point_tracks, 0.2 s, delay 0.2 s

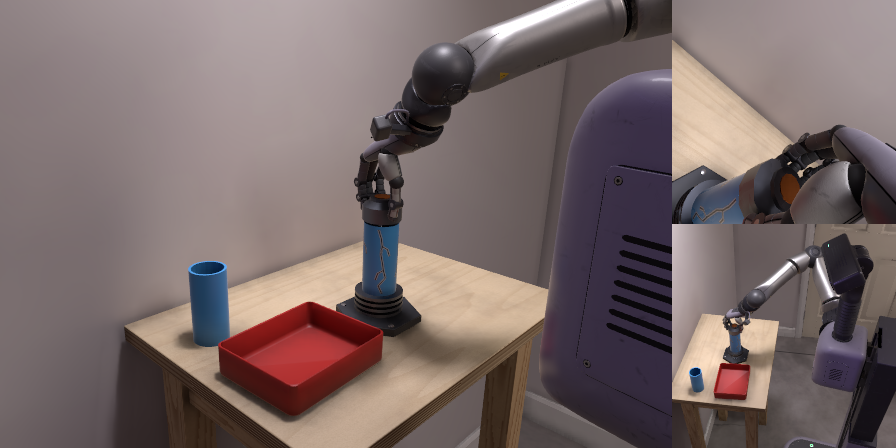R 59 -23 763, 0 95 31, -52 -26 81, 47, tips 13 10 104, 18 68 105, 3 70 106, -11 64 102. Base. Camera 380, 1 -95 -31
0: (381.3, 115.8, 0.726)
1: (394.0, 212.1, 0.736)
2: (365.0, 200.3, 0.790)
3: (0.013, 0.010, 0.104)
4: (0.018, 0.068, 0.105)
5: (0.003, 0.070, 0.106)
6: (-0.011, 0.064, 0.102)
base: (0.000, 0.000, 0.000)

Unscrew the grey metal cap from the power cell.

0: (384.9, 114.4, 0.723)
1: (399.9, 206.8, 0.753)
2: (362.3, 202.9, 0.768)
3: (0.012, 0.028, 0.101)
4: (0.018, 0.059, 0.104)
5: (0.003, 0.062, 0.104)
6: (-0.010, 0.063, 0.101)
